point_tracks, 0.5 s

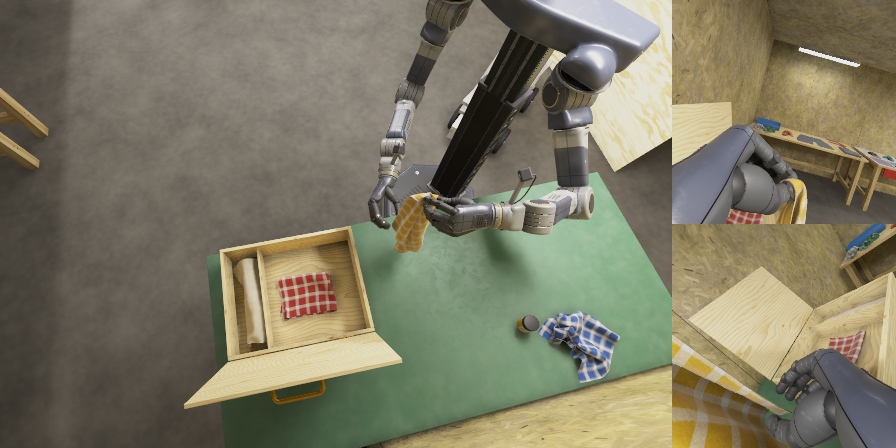R 168 -8 1068, 44 89 -16, -90 41 -17, 25, tips 15 28 124, 21 68 125, 4 68 125, -13 68 121, -28 70 109. L 221 -53 855, -73 -33 60, 68 -39 62, 0, tips 15 -38 125, 21 -49 125, 5 -49 126, -12 -47 122, -27 -49 109. Base. Camera 2060, 0 -39 -92
0: (373.4, 185.0, 1.087)
1: (398.4, 217.2, 1.072)
2: (385.2, 223.5, 1.064)
3: (0.015, 0.028, 0.124)
4: (0.021, 0.068, 0.125)
5: (0.004, 0.068, 0.125)
6: (-0.013, 0.068, 0.121)
7: (-0.028, 0.070, 0.109)
10: (477.6, 217.0, 0.783)
11: (430.7, 199.2, 0.861)
12: (426.3, 202.2, 0.849)
13: (0.015, -0.038, 0.125)
14: (0.021, -0.049, 0.125)
15: (0.005, -0.049, 0.126)
16: (-0.012, -0.047, 0.122)
17: (-0.027, -0.049, 0.109)
base: (0.000, 0.000, 0.000)

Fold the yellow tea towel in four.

0: (376.1, 188.6, 1.086)
1: (400.5, 221.4, 1.069)
2: (387.6, 227.2, 1.062)
4: (0.021, 0.066, 0.125)
5: (0.004, 0.066, 0.125)
6: (-0.012, 0.067, 0.121)
7: (-0.028, 0.069, 0.109)
10: (477.6, 216.9, 0.783)
11: (430.7, 199.2, 0.861)
12: (426.3, 202.2, 0.849)
13: (0.017, -0.063, 0.115)
14: (0.020, -0.036, 0.120)
15: (0.005, -0.041, 0.122)
